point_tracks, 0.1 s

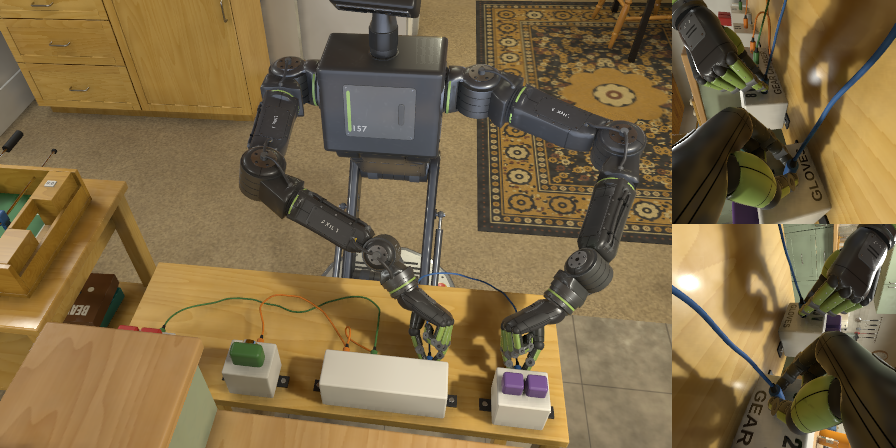R 179 256 1125, -7 100 5, 98 8 -20, 0, tips 16 36 124, 16 58 124, 7 45 63, -10 43 56, -22 42 51. L 341 270 1099, -8 100 2, 99 8 -11, 0, tips 14 -37 124, 17 -58 126, 7 -45 63, -10 -43 56, -22 -42 51. Base. Camera 1047, -6 -69 -72
0: (433.4, 294.9, 1.120)
1: (423.2, 356.5, 1.127)
2: (433.9, 357.9, 1.123)
3: (0.016, 0.036, 0.124)
4: (0.016, 0.058, 0.124)
5: (0.007, 0.045, 0.063)
6: (-0.010, 0.043, 0.056)
7: (-0.022, 0.042, 0.051)
10: (523.2, 303.6, 1.097)
11: (523.2, 368.1, 1.098)
12: (512.2, 367.0, 1.101)
13: (0.014, -0.037, 0.124)
14: (0.017, -0.058, 0.126)
15: (0.007, -0.045, 0.063)
16: (-0.010, -0.043, 0.056)
17: (-0.022, -0.042, 0.051)
base: (0.000, 0.000, 0.000)

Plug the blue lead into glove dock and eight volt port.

0: (433.8, 294.6, 1.121)
1: (423.2, 356.0, 1.129)
2: (433.8, 357.4, 1.125)
3: (0.016, 0.061, 0.113)
4: (0.021, 0.033, 0.112)
5: (0.007, 0.044, 0.063)
7: (-0.021, 0.041, 0.051)
10: (522.1, 303.3, 1.099)
11: (522.4, 367.7, 1.100)
12: (511.4, 366.6, 1.103)
13: (0.015, -0.064, 0.112)
14: (0.021, -0.029, 0.112)
15: (0.007, -0.045, 0.064)
16: (-0.010, -0.044, 0.055)
17: (-0.021, -0.042, 0.052)
